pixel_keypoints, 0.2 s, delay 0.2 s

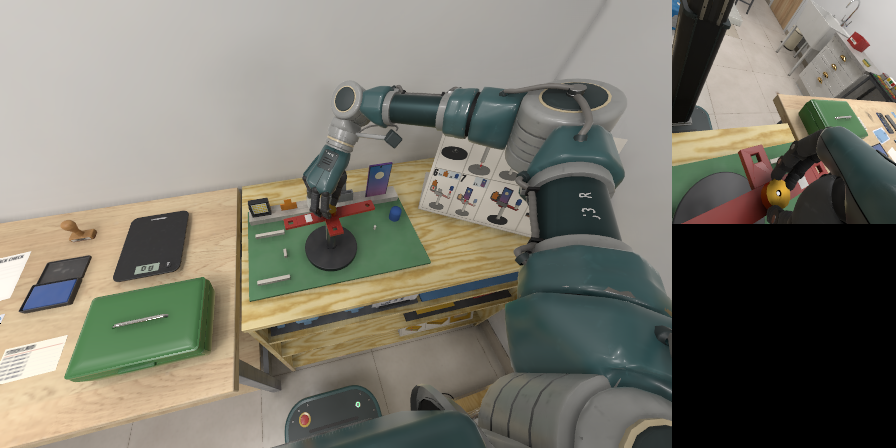R -14 -38 583, -1 62 79, -57 64 -52, 21, tips 13 29 124, 24 65 125, 6 65 124, -10 41 58, -21 40 53. Base. Head -13 53. Camera 634, 0 -60 -80

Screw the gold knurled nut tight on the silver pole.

R494415494499474481488475514t506513497i499494498m500497499r499501499l500500499 B500500500 E500500
